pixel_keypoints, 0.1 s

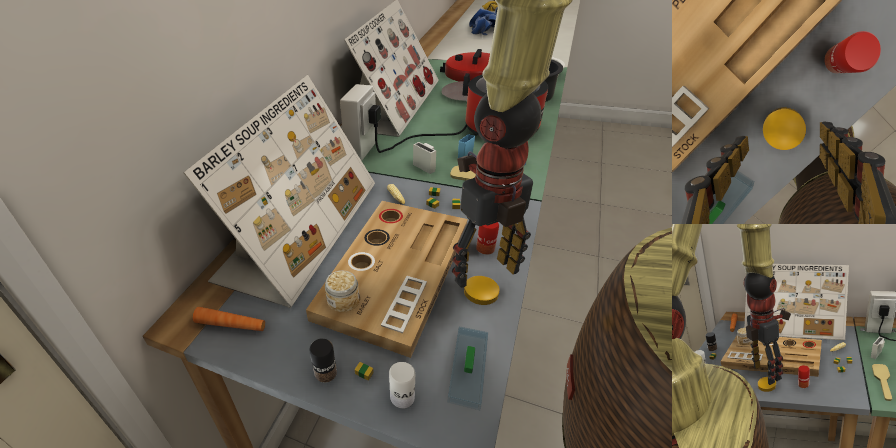R 255 75 761, 10 78 62, 93 -30 22, 82. Camera 618, -9 -78 -62

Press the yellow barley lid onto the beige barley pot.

R653497524620591522670564522
